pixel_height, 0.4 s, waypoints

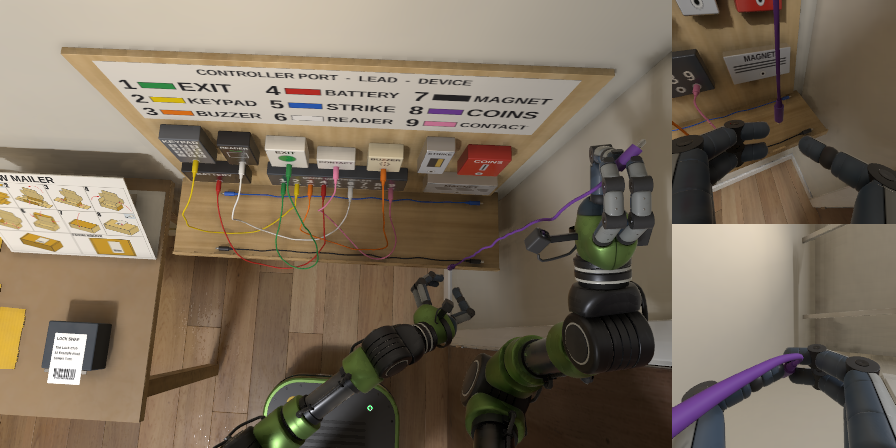R 269 463 173, -21 -82 53, -11 -52 -85, 0, tips 0 -8 126, 12 8 130, -12 11 131. L 223 1086 111, 37 50 78, 88 8 -47, 28, tips 0 23 129, 12 -22 131, -12 -23 130. Base. Camera 1268, -2 98 22, 100 2 0

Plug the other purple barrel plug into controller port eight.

R619153805500500500499t500507496i500494496m500490495 L449276183502500503501t500500500i500500500m500500500 B500500500
